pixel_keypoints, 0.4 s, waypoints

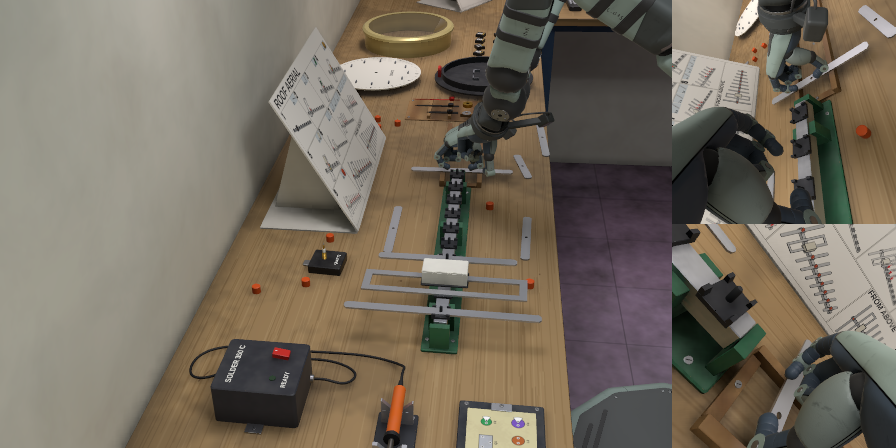R 256 -111 1766, 4 86 51, -98 -5 17, 22, tips 13 15 91, 14 64 92, 5 36 62, -8 34 55. L 261 -99 1554, 5 86 51, 35 46 -82, 22, tips 14 -15 90, 13 -63 92, 6 -36 62, -9 -34 56. Base. Camera 1638, -5 -86 -51

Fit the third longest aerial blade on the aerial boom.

R623332497630412497613411496t500504500i500496500m500500500r500500500 L643326506644423507635411504t500497500i501504500m500500500r500500500 B500500500
